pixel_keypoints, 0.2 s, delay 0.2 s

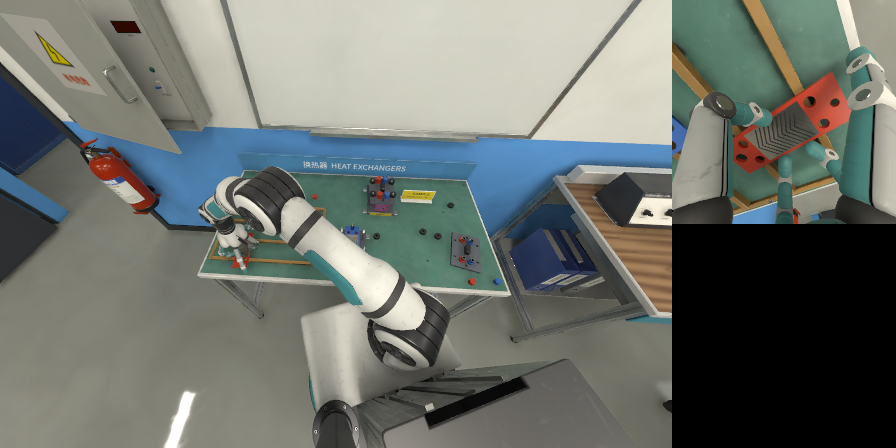R -384 102 916, 1 58 82, -100 4 -2, 54, tips 0 -35 138, 99 -32 139, 19 30 139, -19 29 139, -101 -33 139. Base. Camera 828, 0 -58 -82

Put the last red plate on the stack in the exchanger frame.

R394510494413534494398535494t500513493i492502505m496489495r504489495l504501503 B500500500
